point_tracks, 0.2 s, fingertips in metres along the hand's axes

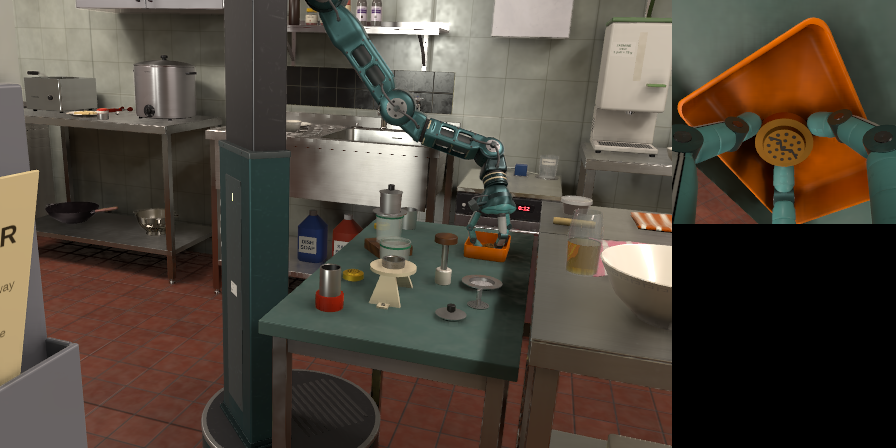R 402 57 1574, -3 97 26, -16 -26 95, 45, tips 0 -30 153, 26 15 152, -27 16 152. Base. Camera 1278, 3 -96 -26
0: (495.0, 199.7, 1.543)
1: (495.8, 248.8, 1.543)
2: (485.6, 241.4, 1.605)
3 thumb: (0.000, -0.030, 0.153)
4 index: (0.026, 0.015, 0.152)
5 middle: (-0.027, 0.016, 0.152)
base: (0.000, 0.000, 0.000)

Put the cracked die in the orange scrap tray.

0: (495.5, 195.5, 1.540)
1: (496.4, 244.8, 1.539)
2: (485.8, 237.3, 1.603)
3 thumb: (0.000, -0.032, 0.153)
4 index: (0.028, 0.016, 0.152)
5 middle: (-0.029, 0.017, 0.152)
